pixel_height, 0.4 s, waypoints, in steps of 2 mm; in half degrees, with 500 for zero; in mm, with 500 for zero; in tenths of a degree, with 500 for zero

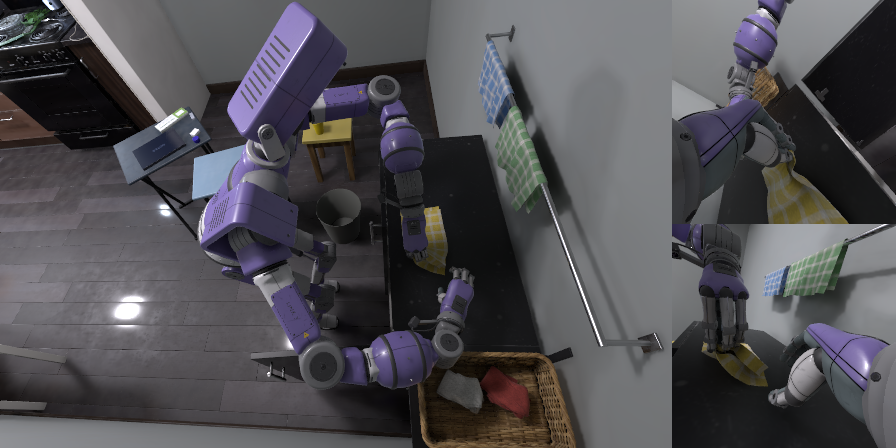R 188 897 332, 2 77 64, 59 -53 61, 50, tips 15 15 125, 21 79 125, 4 79 125, -12 80 122. L 104 882 417, 15 98 -9, 4 8 100, 0, tips 13 -39 125, 25 -49 125, 4 -50 125, -13 -47 122. Base. Camera 1750, -13 84 52, 99 15 0

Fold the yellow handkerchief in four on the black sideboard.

R447281426500500500501t500500500i500500500m500500500r500500500 L413247443493500496501t504475490i495513495m501507496r500499500 B500500500
